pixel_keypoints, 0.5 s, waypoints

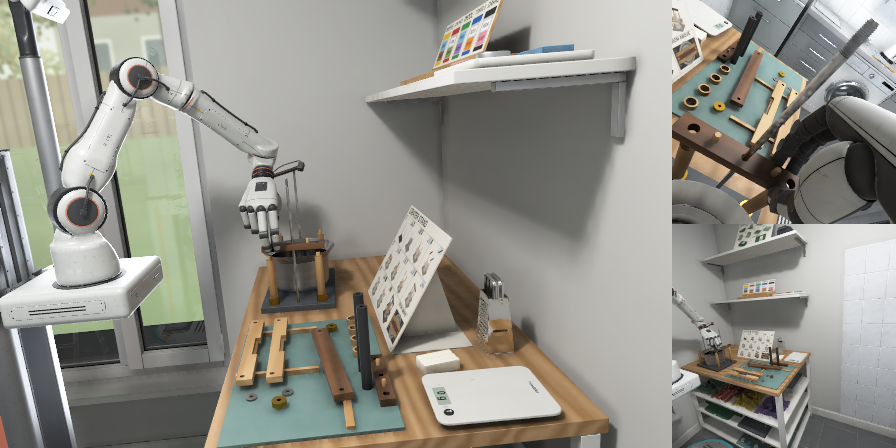R -179 56 1454, 10 98 19, -3 20 -98, 24, tips 20 51 175, 34 95 178, 9 96 177, -15 61 79, -32 59 72. Base. Camera 554, -8 -97 -21

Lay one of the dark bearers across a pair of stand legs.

R432470501438530496437533506t502530488i497484495m499485494r500500500l501500500 B500500500
